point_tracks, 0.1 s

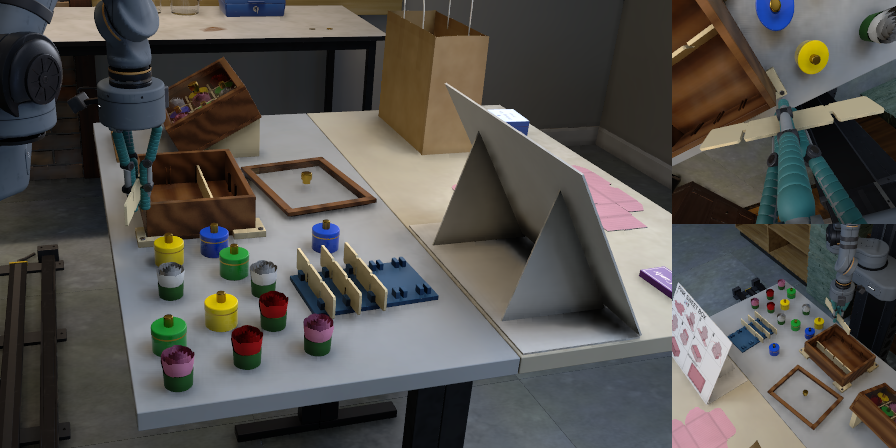R -321 -36 1351, -5 90 43, 53 39 -75, 8. Base. Camera 1435, 5 -90 -42
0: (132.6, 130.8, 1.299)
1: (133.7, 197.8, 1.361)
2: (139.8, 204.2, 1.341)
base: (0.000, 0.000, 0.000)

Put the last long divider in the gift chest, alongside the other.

0: (132.8, 122.1, 1.300)
1: (134.7, 190.4, 1.359)
2: (139.1, 194.9, 1.344)
